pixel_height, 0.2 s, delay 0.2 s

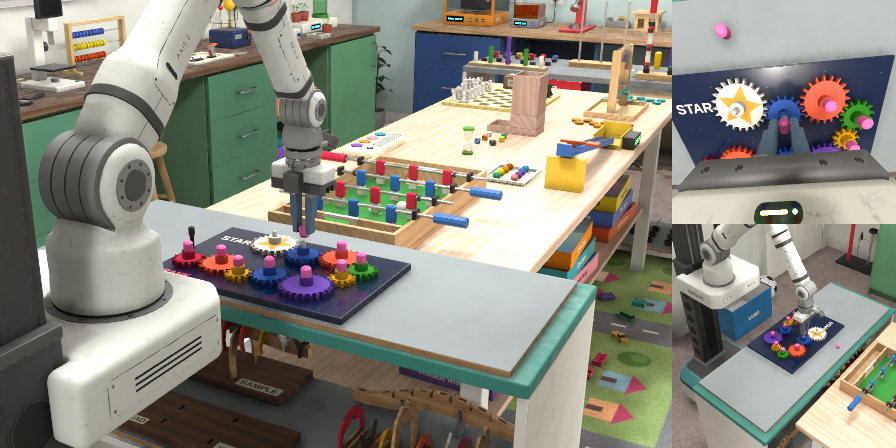R -60 545 1514, 0 100 1, 87 1 -49, 17. Base. Camera 637, 0 34 94, 100 0 0

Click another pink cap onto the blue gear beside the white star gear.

R303229086500500500483 B500500500
